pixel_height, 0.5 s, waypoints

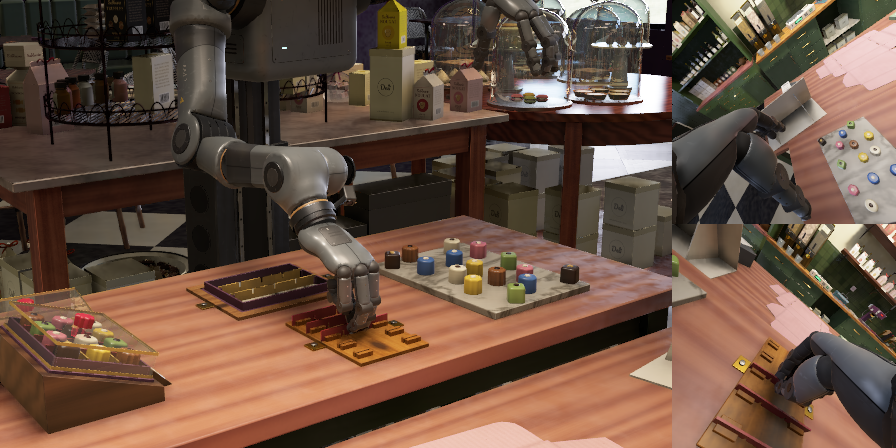R 23 484 1259, 6 99 -9, 57 -11 -81, 0, tips 16 41 123, 24 53 124, 6 53 124, -13 40 62. L 273 178 1582, 0 100 0, -72 0 70, 96, tips 17 13 122, 29 -106 123, 6 -107 125, -18 -107 121. Camera 506, 0 27 96, 100 1 0

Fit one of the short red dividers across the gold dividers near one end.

R350292058500490500500t505531484i499487494m500484491r500501495 L508064328
